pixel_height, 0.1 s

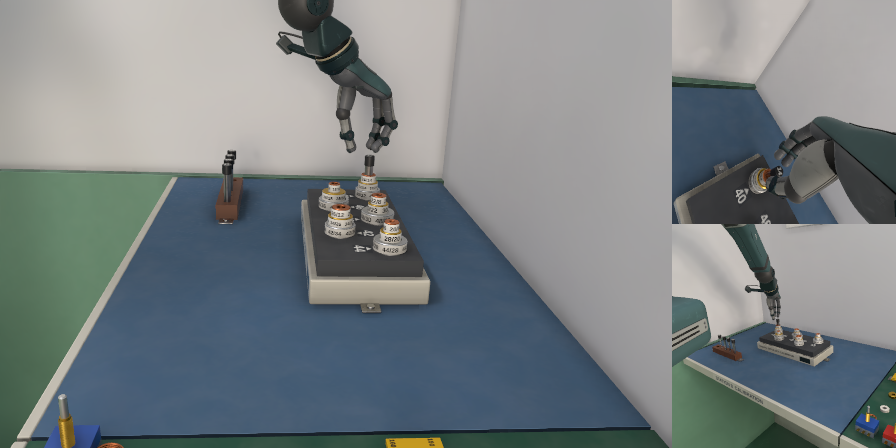R 52 213 968, 0 100 0, 88 0 48, 24, tips 15 27 124, 23 67 125, 7 66 125. Camera 356, 2 34 94, 100 -5 0

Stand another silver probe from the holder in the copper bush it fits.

R338135149500494500501t500500500i500501500m500500500
